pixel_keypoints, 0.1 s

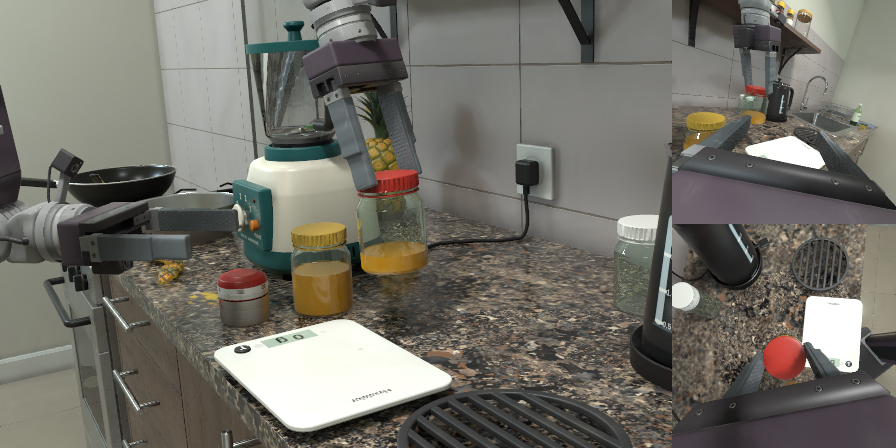R 57 -57 860, 29 96 0, -68 20 -70, 67. L -141 10 840, 96 0 -29, -28 23 -93, 110. Camera 327, -6 -97 -22

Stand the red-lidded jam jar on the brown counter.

R527280542570418560554435554 L270511501337536499392491503
